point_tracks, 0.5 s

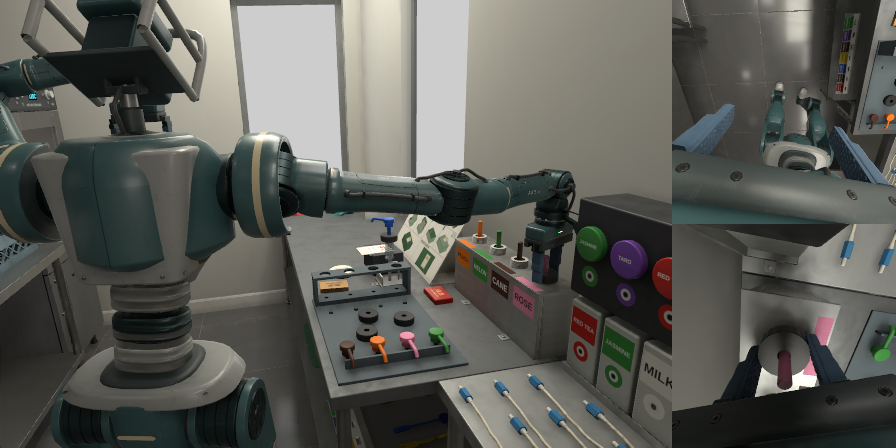R 478 114 994, 5 96 28, -84 19 -51, 52. L -453 -167 1036, 5 96 28, 100 -3 -9, 110. Base. Camera 595, -5 -96 -28
0: (549.2, 222.6, 0.960)
1: (553.6, 269.1, 1.012)
2: (534.9, 277.0, 0.976)
10: (135.6, 100.5, 1.002)
11: (170.8, 151.8, 1.030)
12: (118.5, 153.9, 1.041)
base: (0.000, 0.000, 0.000)

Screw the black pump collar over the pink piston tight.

0: (549.3, 222.5, 0.961)
1: (559.8, 272.6, 0.993)
2: (529.0, 273.2, 0.997)
10: (135.8, 100.5, 1.002)
11: (171.0, 151.8, 1.030)
12: (118.6, 153.9, 1.042)
